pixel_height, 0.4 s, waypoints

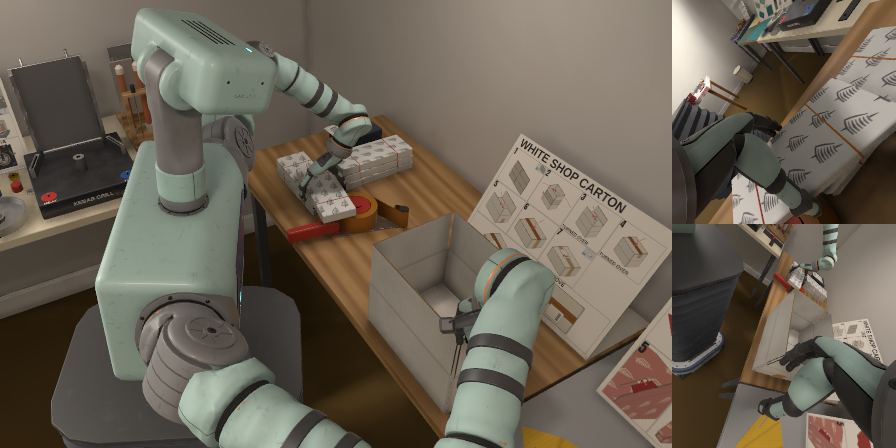R 191 705 564, 1 98 -21, -7 21 98, 53, tips 13 6 104, 18 72 105, 4 72 105. L -34 926 1260, 12 99 2, 93 -12 35, 81, tips 13 15 101, 18 -94 102, 3 -95 102. Base. Camera 997, 0 64 77, 100 0 0

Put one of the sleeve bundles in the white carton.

R468351292500500500499t500501500i500501500m500500500 L324189068497501505500t500500500i500500500m500500500 B500500500
